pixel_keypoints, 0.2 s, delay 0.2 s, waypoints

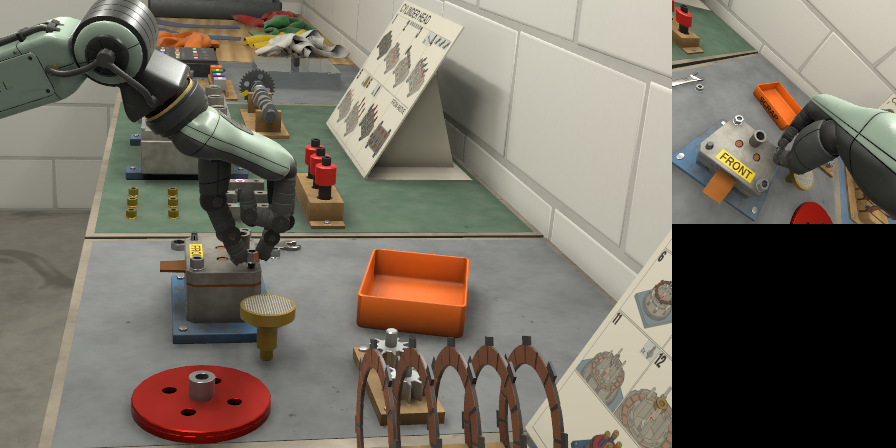R -91 24 1052, 1 94 33, 96 -11 26, 0, tips 19 43 149, 22 70 150, 8 52 83, -14 49 73. Camera 452, 5 -95 -31

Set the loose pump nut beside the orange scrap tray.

R409369500403533499425529501t501513496i502488496m500500497r500501498
